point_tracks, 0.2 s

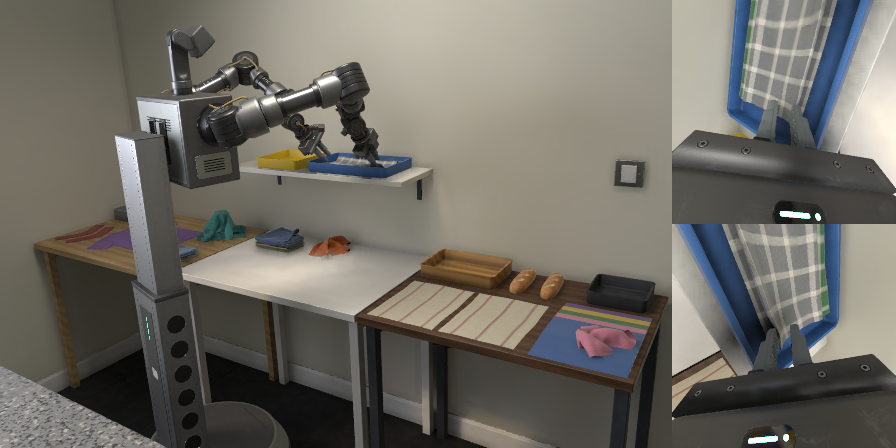R 146 -237 2259, 41 55 72, 40 -82 40, 18. L -39 -266 2386, 60 57 57, -40 82 -40, 18. Base. Camera 1645, -6 -96 -29
0: (361.8, 138.2, 2.172)
1: (372.3, 163.3, 2.251)
2: (376.1, 155.2, 2.267)
10: (306.0, 135.5, 2.318)
11: (323.2, 159.1, 2.379)
12: (327.1, 151.5, 2.394)
base: (0.000, 0.000, 0.000)

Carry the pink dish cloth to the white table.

0: (360.7, 135.5, 2.165)
1: (371.0, 161.2, 2.243)
2: (374.9, 153.2, 2.259)
10: (304.9, 133.2, 2.311)
11: (321.9, 157.2, 2.371)
12: (325.9, 149.6, 2.387)
